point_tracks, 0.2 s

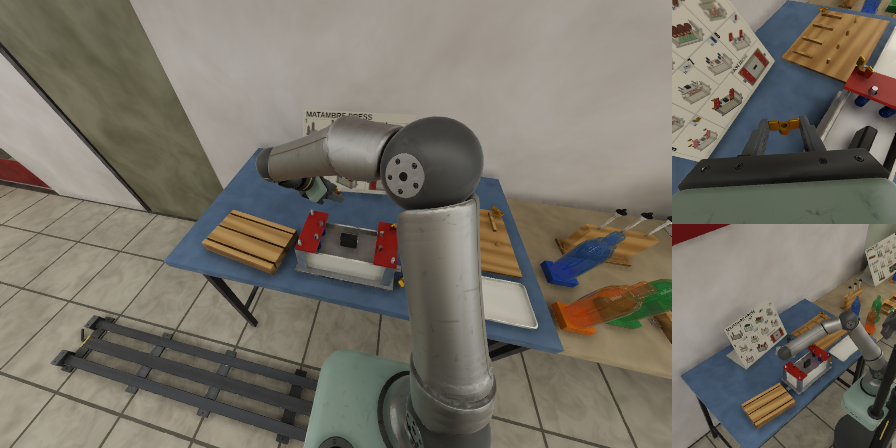R 0 -94 673, 63 17 76, 43 74 -52, 43. Base. Head 12 50. Camera 1449, 0 -65 -76
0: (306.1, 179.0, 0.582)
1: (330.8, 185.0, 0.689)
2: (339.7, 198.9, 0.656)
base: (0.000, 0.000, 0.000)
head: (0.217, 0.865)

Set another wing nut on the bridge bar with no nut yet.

0: (289.7, 188.5, 0.576)
1: (320.3, 189.5, 0.674)
2: (328.3, 201.0, 0.647)
